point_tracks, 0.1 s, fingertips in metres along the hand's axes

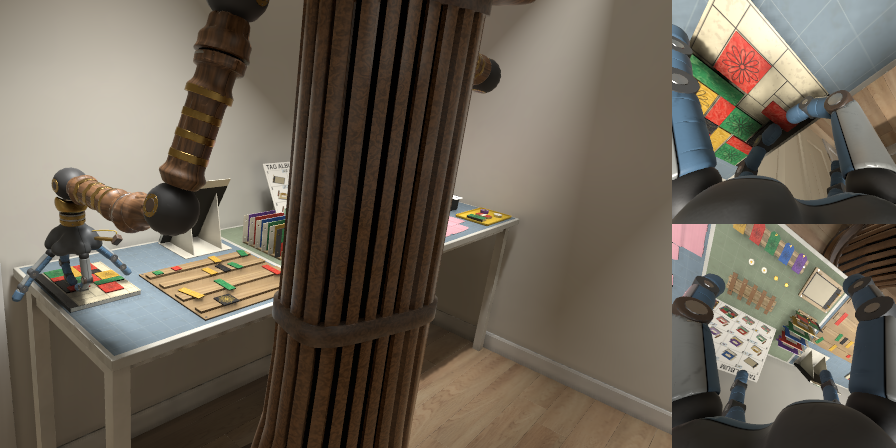R 49 -320 1811, -11 95 29, -82 8 -56, 195, tips 0 -110 179, 109 0 179, 0 109 179, -109 0 179. L -688 168 1365, -10 95 30, 74 27 -62, 18, tips 0 18 163, 140 0 163, 0 -19 163, -139 0 163. Base. Camera 1470, 11 -95 -29
0: (353.2, 97.0, 1.776)
1: (373.0, 132.5, 1.871)
2: (323.4, 131.2, 1.750)
3 thumb: (0.000, -0.110, 0.179)
4 index: (0.109, 0.000, 0.179)
5 middle: (0.000, 0.109, 0.179)
6 ring: (-0.109, 0.000, 0.179)
10: (73.1, 243.9, 1.329)
11: (78.4, 288.9, 1.353)
12: (72.3, 283.9, 1.376)
13 thumb: (0.000, 0.018, 0.163)
14 index: (0.140, 0.000, 0.163)
15 middle: (0.000, -0.019, 0.163)
16 ring: (-0.139, 0.000, 0.163)
base: (0.000, 0.000, 0.000)

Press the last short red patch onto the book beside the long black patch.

0: (353.3, 97.0, 1.776)
1: (373.1, 132.6, 1.871)
2: (323.5, 131.2, 1.750)
10: (73.1, 243.9, 1.329)
11: (77.7, 288.6, 1.354)
12: (72.1, 284.1, 1.375)
13 thumb: (0.000, 0.017, 0.163)
14 index: (0.139, 0.000, 0.163)
15 middle: (0.000, -0.017, 0.162)
